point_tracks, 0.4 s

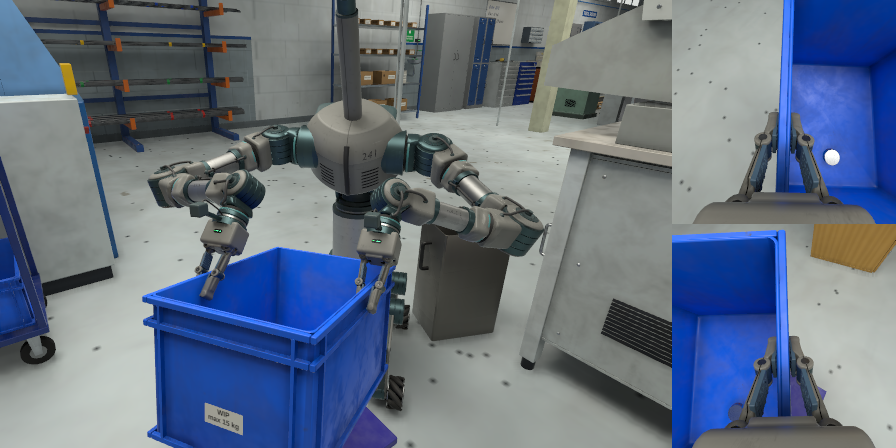R -246 122 740, -26 88 -40, -92 -11 37, 12. L 53 140 711, -26 88 -40, -92 -10 37, 12. Base. Camera 1135, 2 -92 -40
0: (226.0, 231.3, 0.788)
1: (208.9, 290.3, 0.734)
2: (195.2, 287.5, 0.746)
10: (379.6, 241.2, 0.760)
11: (356.6, 300.2, 0.717)
12: (373.6, 303.3, 0.705)
base: (0.000, 0.000, 0.000)

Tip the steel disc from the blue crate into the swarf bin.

0: (220.2, 201.7, 0.709)
1: (200.4, 263.7, 0.650)
2: (189.8, 262.5, 0.657)
10: (391.4, 207.5, 0.701)
11: (374.1, 269.3, 0.647)
12: (386.3, 270.6, 0.641)
